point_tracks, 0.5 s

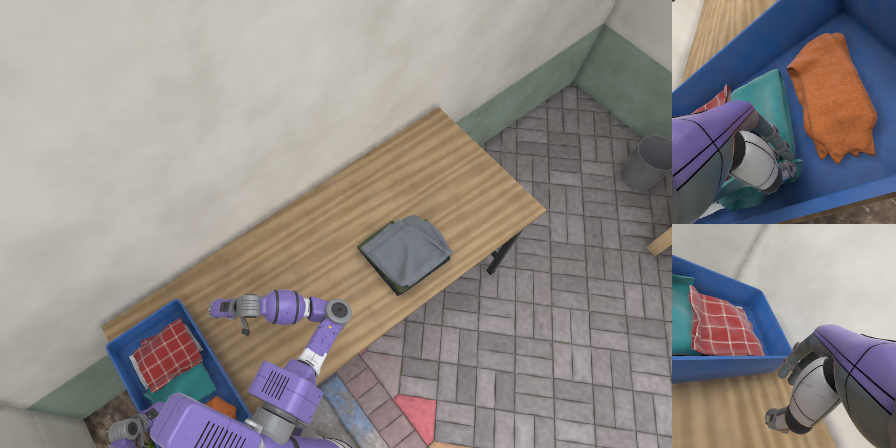R -400 330 1827, -9 34 94, -99 -16 -4, 40, tips 15 20 124, 21 74 125, 4 74 125, -13 74 122. L -622 705 1833, -14 50 86, -67 59 -45, 0, tips 20 -45 122, 22 -60 126, 4 -53 123, -13 -54 121. Base. Camera 1983, -5 -43 -90
0: (219.4, 308.9, 1.715)
1: (231.8, 316.4, 1.828)
2: (215.2, 313.9, 1.826)
3: (0.015, 0.020, 0.124)
4: (0.021, 0.074, 0.125)
5: (0.004, 0.074, 0.125)
6: (-0.013, 0.074, 0.122)
10: (156.7, 413.0, 1.731)
11: (159.7, 421.1, 1.829)
12: (164.3, 416.8, 1.838)
13: (0.020, -0.045, 0.122)
14: (0.022, -0.060, 0.126)
15: (0.004, -0.053, 0.123)
16: (-0.013, -0.054, 0.121)
base: (0.000, 0.000, 0.000)

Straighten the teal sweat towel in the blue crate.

3: (0.015, 0.019, 0.124)
10: (156.8, 413.0, 1.731)
11: (157.9, 422.9, 1.825)
12: (166.2, 415.1, 1.842)
13: (0.015, -0.030, 0.124)
14: (0.021, -0.063, 0.125)
15: (0.004, -0.063, 0.125)
16: (-0.013, -0.064, 0.121)
